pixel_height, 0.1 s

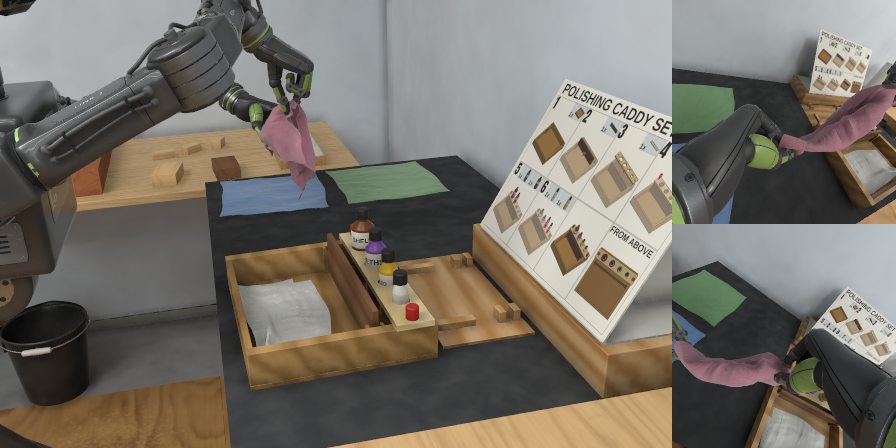R -94 288 1252, -4 99 11, 97 1 25, 0, tips 15 38 125, 17 52 126, 6 45 63, -10 43 56, -22 42 51. L -150 400 1415, 17 59 -79, -98 -1 -21, 0, tips 15 -38 125, 17 -52 126, 6 -45 63, -10 -43 56, -22 -42 51. Base. Camera 591, -2 39 92, 100 5 0

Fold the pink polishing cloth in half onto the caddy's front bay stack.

R291110294501500501500t501513496i502487495m500500500r499499500l500500500 L272130212509500502500t501485495i502513495m500500500r500500500l501500501 B500500500
